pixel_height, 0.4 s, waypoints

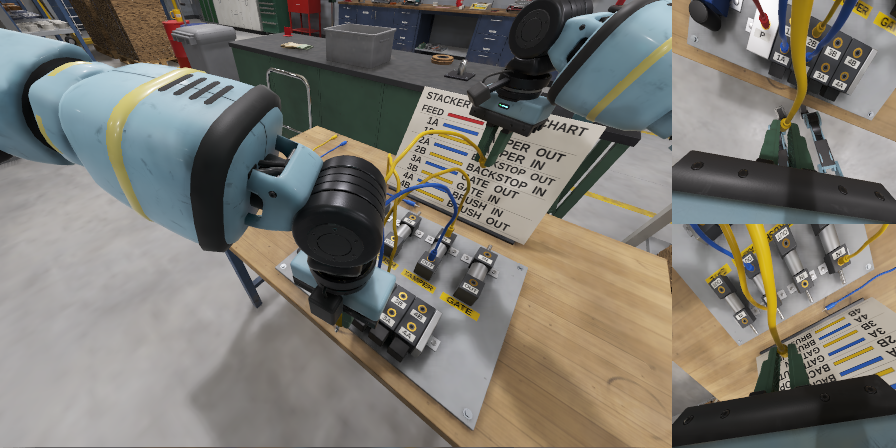R 305 261 440, 3 100 2, -55 0 84, 12. L 7 346 151, 1 100 1, 86 0 -51, 12. Base. Head 0 46. Camera 493, 0 72 69, 100 0 0

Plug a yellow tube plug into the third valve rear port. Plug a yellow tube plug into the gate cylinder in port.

R508198179475515544488 L400301126542492476488 B500500500
